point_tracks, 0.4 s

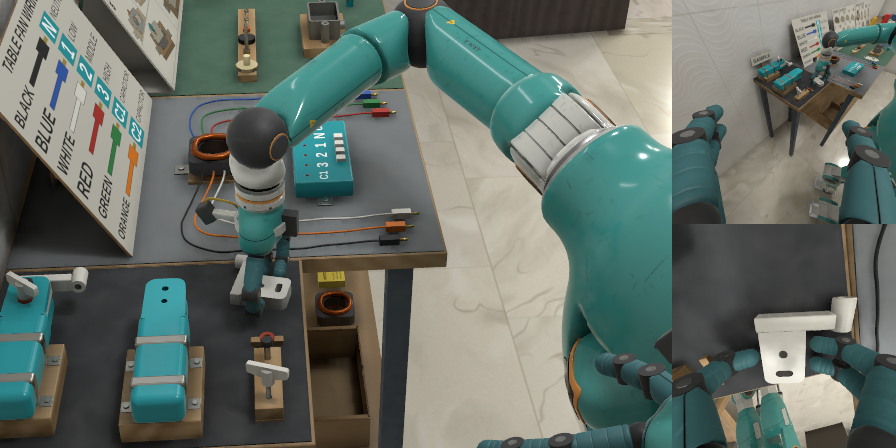R -92 89 1384, 0 81 59, 19 -58 79, 50, tips 0 -34 131, 12 33 132, -12 33 132. L 164 138 783, -67 1 74, 68 -39 62, 126, tips 0 75 145, 12 -74 147, -12 -74 147. Base. Camera 907, 0 -80 -60
0: (260.3, 216.5, 1.313)
1: (257.3, 309.3, 1.356)
2: (270.3, 275.3, 1.412)
3: (0.000, -0.034, 0.131)
4: (0.012, 0.033, 0.132)
5: (-0.012, 0.033, 0.132)
10: (711.5, 434.6, 0.694)
11: (611.1, 365.0, 0.828)
12: (500.3, 465.6, 0.738)
13: (0.000, 0.075, 0.145)
14: (0.012, -0.074, 0.147)
15: (-0.012, -0.074, 0.147)
base: (0.000, 0.000, 0.000)

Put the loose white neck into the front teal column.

0: (260.5, 218.1, 1.315)
1: (258.5, 307.9, 1.362)
2: (269.3, 279.4, 1.409)
3: (0.000, -0.026, 0.129)
4: (0.012, 0.025, 0.131)
5: (-0.012, 0.025, 0.131)
10: (711.5, 434.6, 0.694)
11: (611.1, 365.0, 0.828)
12: (500.3, 465.7, 0.738)
